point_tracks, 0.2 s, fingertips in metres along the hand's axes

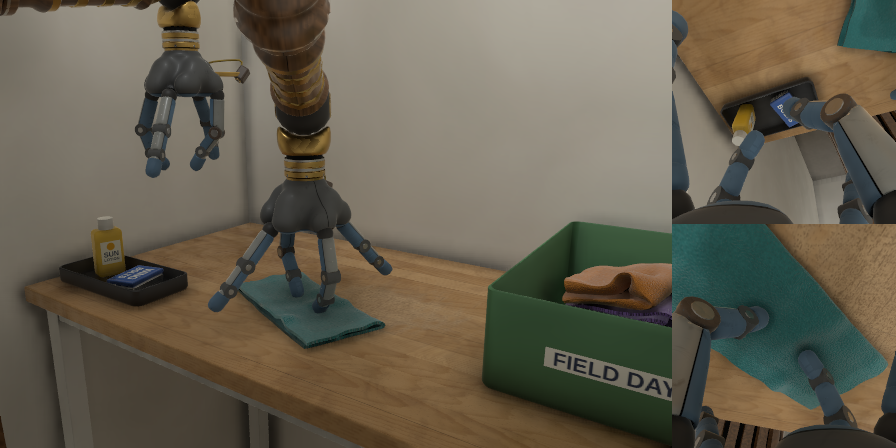R -43 107 861, 1 97 24, 51 20 -84, 51, tips 0 -34 179, 145 0 159, 0 36 179, -143 0 160. L -252 -109 963, 0 97 24, 99 4 -16, 38, tips 0 12 179, 116 0 177, 0 -45 178, -129 0 171. Base. Camera 339, 0 -97 -25
0: (304.9, 216.6, 0.831)
1: (296.2, 286.0, 0.890)
2: (317.7, 300.3, 0.831)
3 thumb: (0.000, -0.034, 0.179)
4 index: (0.145, 0.000, 0.159)
5 middle: (0.000, 0.036, 0.179)
6 ring: (-0.143, 0.000, 0.160)
10: (182.9, 87.3, 0.933)
11: (203.6, 159.8, 0.958)
12: (171.8, 159.1, 0.967)
13 thumb: (0.000, 0.012, 0.179)
14 index: (0.116, 0.000, 0.177)
15 middle: (0.000, -0.045, 0.178)
16 ring: (-0.129, 0.000, 0.171)
base: (0.000, 0.000, 0.000)

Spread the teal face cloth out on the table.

0: (304.8, 217.1, 0.831)
1: (297.4, 287.3, 0.886)
2: (316.3, 299.8, 0.835)
3 thumb: (0.000, -0.029, 0.179)
4 index: (0.146, 0.000, 0.158)
5 middle: (0.000, 0.031, 0.179)
6 ring: (-0.147, 0.000, 0.157)
10: (183.0, 87.3, 0.933)
11: (203.5, 159.8, 0.958)
12: (171.9, 159.1, 0.967)
14 index: (0.115, 0.000, 0.177)
